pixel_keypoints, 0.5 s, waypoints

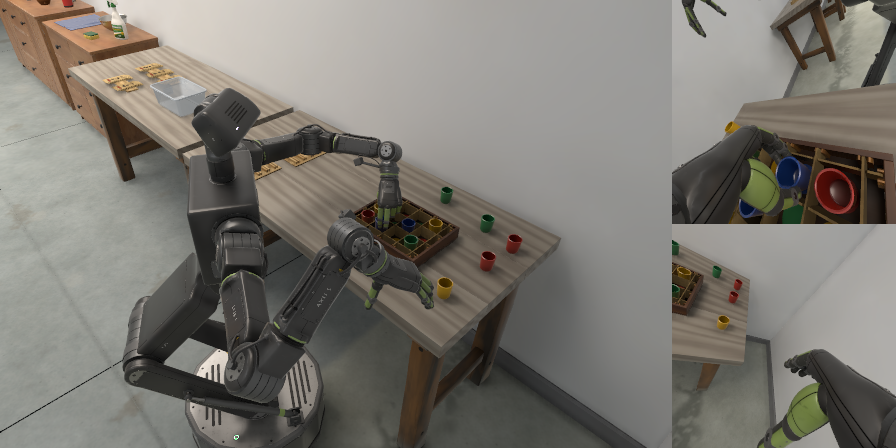R 124 158 967, 0 79 62, 98 -13 17, 96, tips 15 -12 123, 21 106 124, 4 106 125, -13 107 122, -28 104 102. L 154 -14 1542, 0 78 62, 5 -62 78, 37, tips 16 -19 125, 24 -72 125, 6 -71 125, -10 -42 57, -22 -41 52. Base. Camera 1012, 0 -79 -62

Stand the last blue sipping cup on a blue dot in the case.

R563548500 L548450502545489499546500507t500492499i499505500m500502500r500501500l501501501 B500500500
